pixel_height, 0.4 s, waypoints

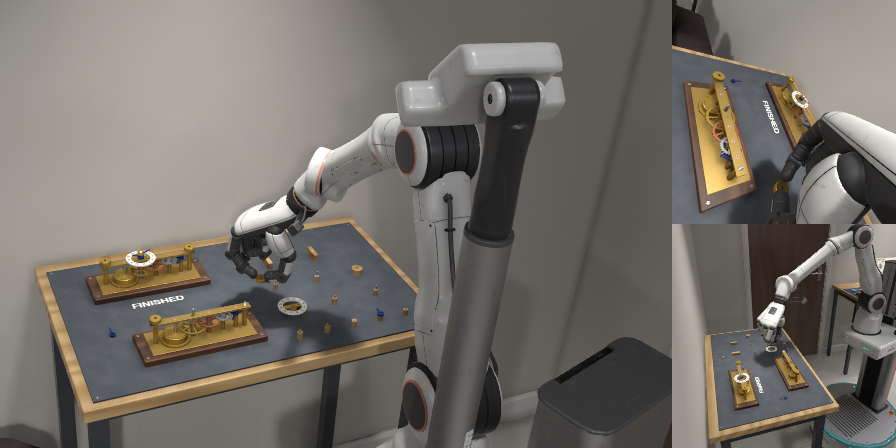R -70 976 1500, 5 100 5, -92 3 39, 6, tips 25 46 155, 26 82 157, 9 64 89, -14 60 80, -31 59 73. Base. Camera 1067, 4 49 87, 100 -8 0

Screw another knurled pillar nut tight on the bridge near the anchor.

R244293086499484500495t501511495i502490495m500499500r500500500l501500501 B500500500
